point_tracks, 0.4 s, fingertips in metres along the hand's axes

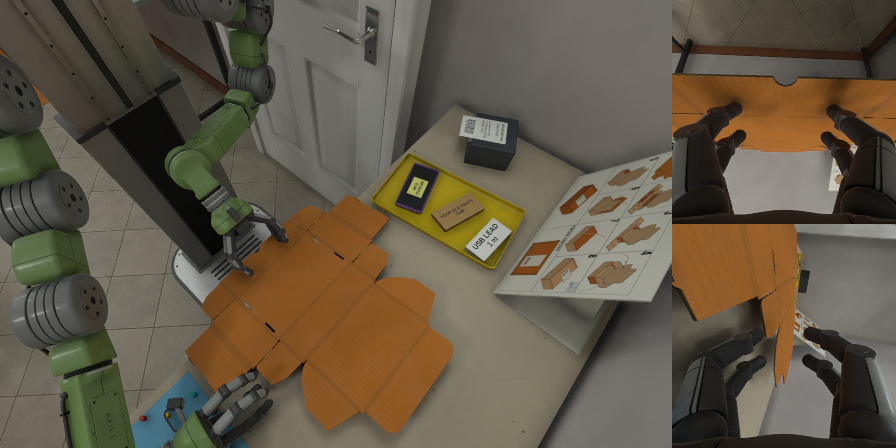R -142 308 657, 76 -47 45, 1 -68 -73, 44, tips 18 -30 147, 18 30 146, -18 30 147, -18 -30 147. L -169 69 847, 58 75 31, 67 -66 35, 94, tips 18 55 147, 18 -55 147, -18 -55 147, -18 55 147. Base. Camera 1578, -4 -50 -87
0: (195.6, 440.7, 0.603)
1: (259.4, 397.4, 0.680)
2: (254.2, 385.5, 0.634)
3 thumb: (0.018, -0.030, 0.147)
4 index: (0.018, 0.030, 0.146)
5 middle: (-0.018, 0.030, 0.147)
6 ring: (-0.018, -0.030, 0.147)
10: (228.7, 213.4, 0.809)
11: (280.4, 236.0, 0.867)
12: (244.7, 269.3, 0.827)
13 thumb: (0.018, 0.055, 0.147)
14 index: (0.018, -0.055, 0.147)
15 middle: (-0.018, -0.055, 0.147)
16 ring: (-0.018, 0.055, 0.147)
base: (0.000, 0.000, 0.000)

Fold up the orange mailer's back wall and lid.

0: (202.5, 434.3, 0.607)
1: (265.1, 392.0, 0.685)
2: (260.5, 379.8, 0.638)
5 middle: (-0.018, 0.030, 0.146)
10: (230.2, 216.1, 0.819)
11: (281.2, 238.2, 0.876)
12: (246.1, 271.2, 0.837)
